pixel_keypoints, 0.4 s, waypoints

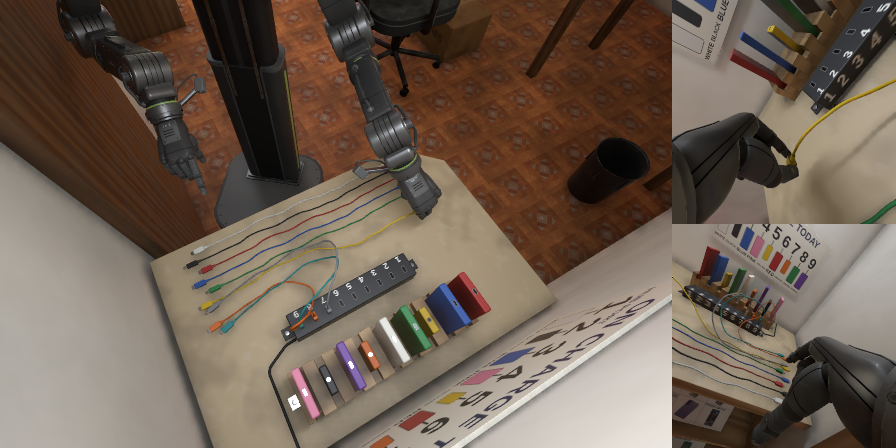R -270 -100 727, 20 60 78, 25 73 -63, 60, tips 13 -11 103, 13 88 104, 5 36 63, -9 33 56, -18 33 50. L 176 -30 775, 24 27 93, -52 -78 36, 4, tips 12 -28 105, 13 -52 106, 5 -37 56, -8 -35 49, -18 -34 45. Base. Camera 759, 1 -43 -90

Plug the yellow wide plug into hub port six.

R334353500366405502367447497t500500500i501501500m501500500r500500500l500500500 L594455453575497452580507454t502490497i501509497m500500500r500500500l500500500 B500500499
